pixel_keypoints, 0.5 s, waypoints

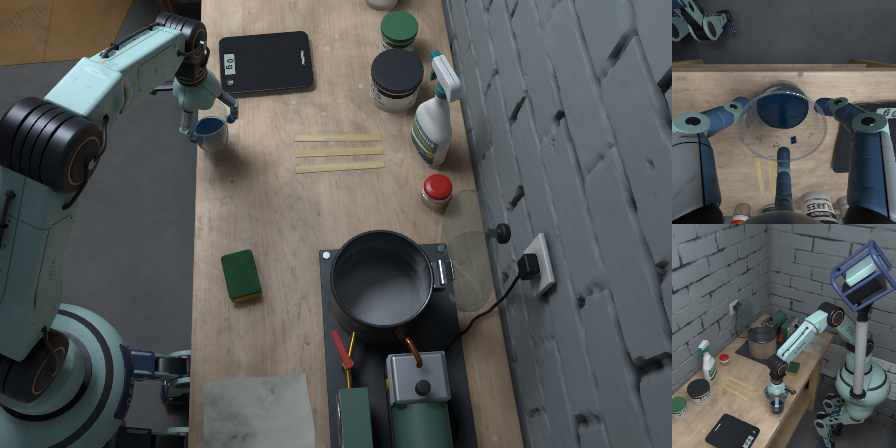R -272 -221 1254, -1 39 92, 44 -82 36, 80, tips 0 -50 146, 41 23 146, -41 23 146. Camera 1166, 2 -41 -91

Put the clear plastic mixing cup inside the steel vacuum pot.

R358273459360352464381305461t500509499i486493498m514493498
